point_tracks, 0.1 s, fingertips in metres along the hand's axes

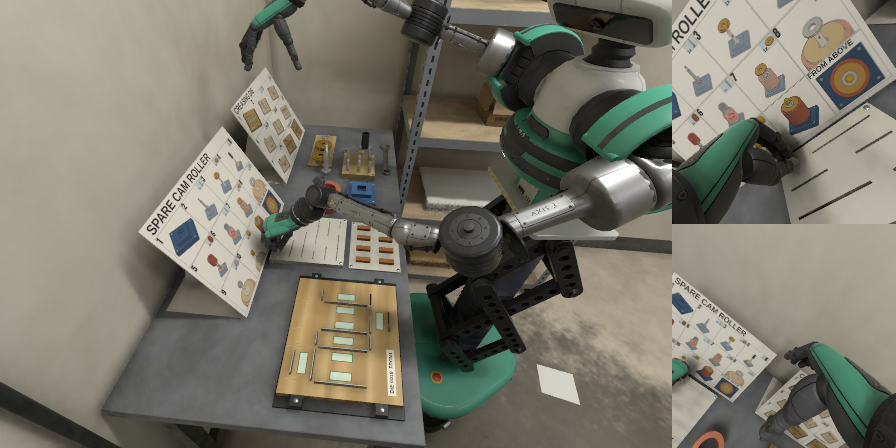R -148 -372 725, 0 74 67, -100 0 1, 96, tips 15 -12 123, 21 106 124, 4 106 125, -13 107 122, -28 104 102. L -157 58 841, -13 74 66, 99 15 2, 0, tips 15 -41 124, 23 -54 125, 6 -53 126, -10 -40 60, -21 -40 55. Base. Camera 657, 3 -73 -68
0: (263.7, 1.3, 0.645)
1: (296.5, 63.9, 0.725)
2: (247.0, 63.9, 0.726)
3 thumb: (0.015, -0.012, 0.123)
4 index: (0.021, 0.106, 0.124)
5 middle: (0.004, 0.106, 0.125)
6 ring: (-0.013, 0.107, 0.122)
7 little: (-0.028, 0.104, 0.102)
10: (277.4, 210.4, 0.762)
11: (280.9, 244.9, 0.841)
12: (273.6, 243.8, 0.841)
13 thumb: (0.015, -0.041, 0.124)
14 index: (0.023, -0.054, 0.125)
15 middle: (0.006, -0.053, 0.126)
16 ring: (-0.010, -0.040, 0.060)
17 little: (-0.021, -0.040, 0.055)
base: (0.000, 0.000, 0.000)

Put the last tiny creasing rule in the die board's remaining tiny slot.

10: (277.0, 207.4, 0.756)
11: (280.6, 242.5, 0.835)
12: (273.1, 241.4, 0.834)
13 thumb: (0.017, -0.057, 0.117)
14 index: (0.021, -0.046, 0.122)
15 middle: (0.005, -0.043, 0.120)
16 ring: (-0.010, -0.040, 0.058)
17 little: (-0.021, -0.040, 0.054)
